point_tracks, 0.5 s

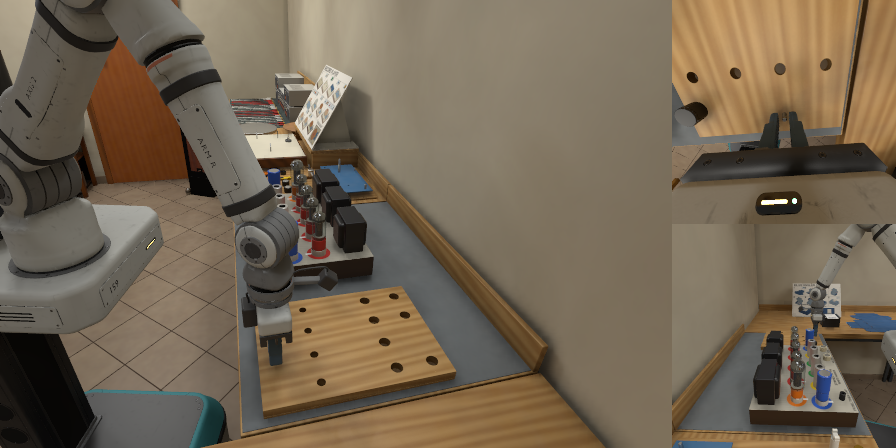R -102 214 627, -3 88 48, 25 47 -85, 14. Base. Camera 532, 3 -88 -48
0: (270.4, 294.8, 0.569)
1: (272.9, 343.7, 0.641)
2: (275.1, 359.3, 0.612)
base: (0.000, 0.000, 0.000)

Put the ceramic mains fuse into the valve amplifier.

0: (270.4, 294.9, 0.569)
1: (273.2, 345.3, 0.638)
2: (275.0, 357.7, 0.615)
